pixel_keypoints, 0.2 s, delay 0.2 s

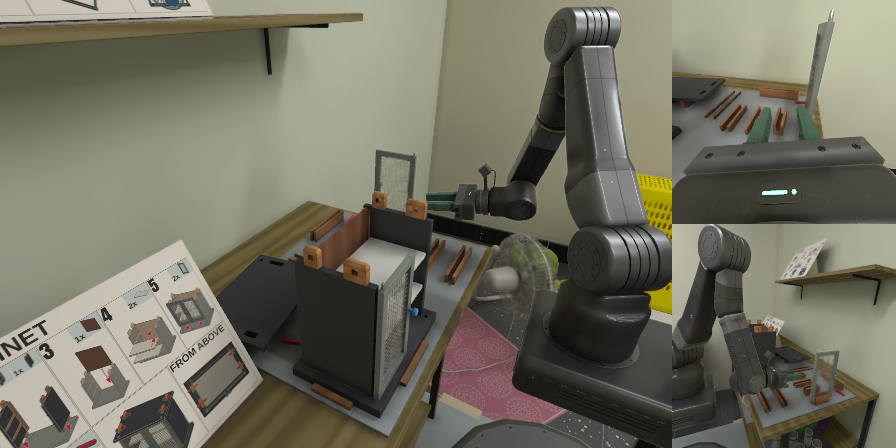R 253 -61 1081, -91 -3 41, 36 -55 75, 36. Base. Camera 614, -2 -88 -48

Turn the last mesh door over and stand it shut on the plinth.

R632482546586475550593463548 B500500500
